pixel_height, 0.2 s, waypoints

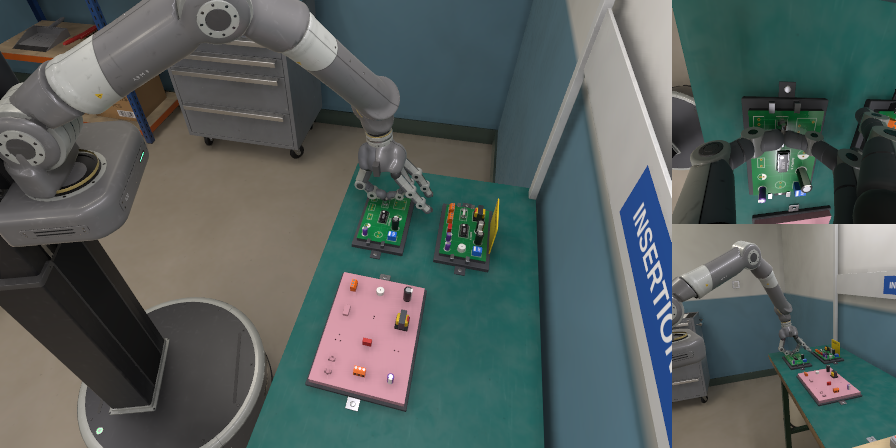R 98 772 816, 13 99 -4, 95 -14 -27, 0, tips 0 -12 158, 30 100 174, 0 9 160, -30 106 172. Camera 811, -3 73 69, 100 4 0

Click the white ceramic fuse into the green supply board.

R386197036500500500501t500505498i500497502m500492495r500504498
